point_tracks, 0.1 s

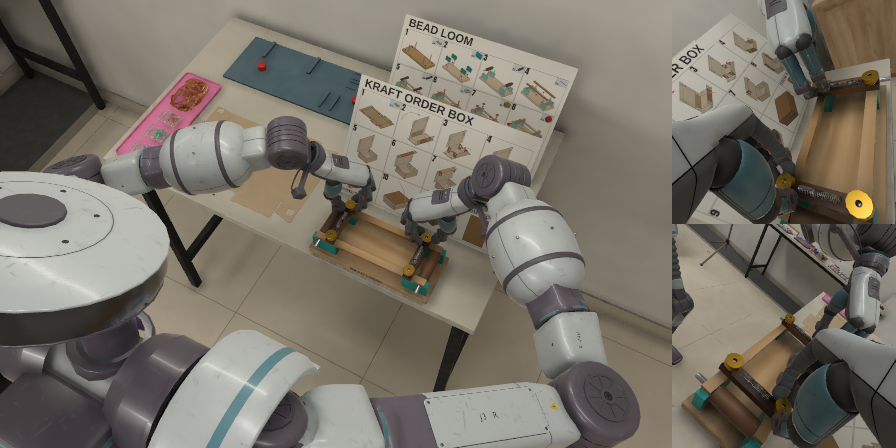R 200 26 1349, 4 52 85, -96 -21 18, 15, tips 21 40 153, 34 75 154, 9 76 154. L 31 -48 1406, 4 53 85, -98 21 -8, 15, tips 22 -40 153, 34 -76 154, 9 -75 153. Base. Camera 2068, -5 -53 -85
0: (431.4, 205.0, 1.247)
1: (434.5, 236.7, 1.346)
2: (418.6, 233.3, 1.352)
3: (0.021, 0.040, 0.153)
4: (0.034, 0.075, 0.154)
5: (0.009, 0.076, 0.154)
10: (347.1, 170.1, 1.304)
11: (340.9, 203.4, 1.404)
12: (356.1, 200.3, 1.407)
13: (0.022, -0.040, 0.153)
14: (0.034, -0.076, 0.154)
15: (0.009, -0.075, 0.153)
base: (0.000, 0.000, 0.000)

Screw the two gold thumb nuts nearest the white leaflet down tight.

0: (431.3, 205.0, 1.247)
1: (431.0, 236.1, 1.347)
2: (422.0, 233.8, 1.351)
3: (0.024, 0.061, 0.146)
4: (0.032, 0.065, 0.151)
5: (0.008, 0.066, 0.150)
10: (347.1, 169.8, 1.303)
11: (344.1, 202.4, 1.404)
12: (352.9, 200.9, 1.405)
13: (0.024, -0.059, 0.146)
14: (0.032, -0.067, 0.152)
15: (0.008, -0.068, 0.150)
